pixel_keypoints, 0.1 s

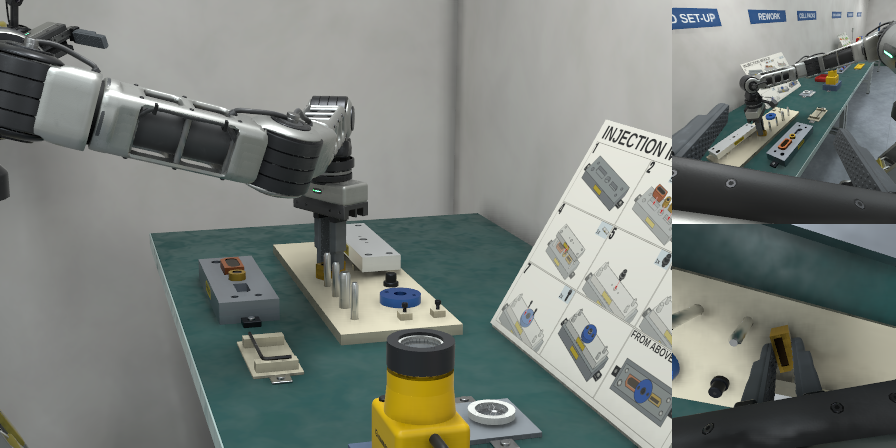R -8 53 1598, 0 97 24, -67 -18 72, 17. L -411 -258 1701, 75 22 -62, -63 51 -59, 110. Base. Camera 471, 0 -97 -24

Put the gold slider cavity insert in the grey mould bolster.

R493426498498549502489545495 L191236500 B500500500
